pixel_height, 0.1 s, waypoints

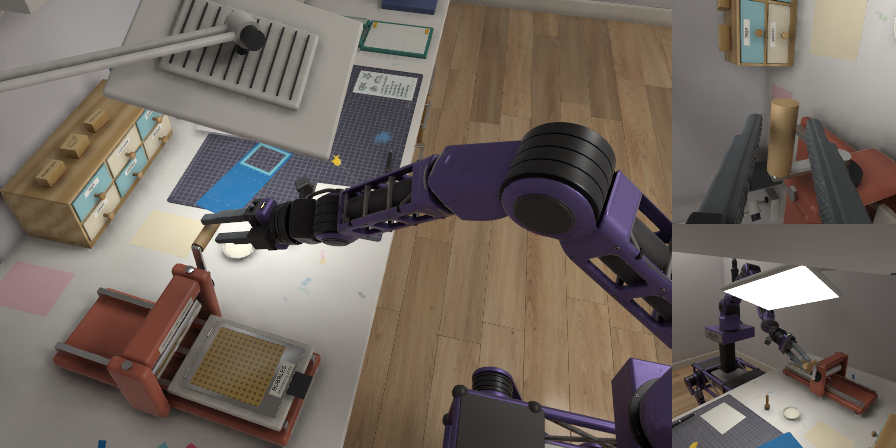R -206 716 631, -85 43 30, 40 90 -14, 35. Camera 891, 0 74 67, 100 0 0

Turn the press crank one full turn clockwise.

R209228170500500501496
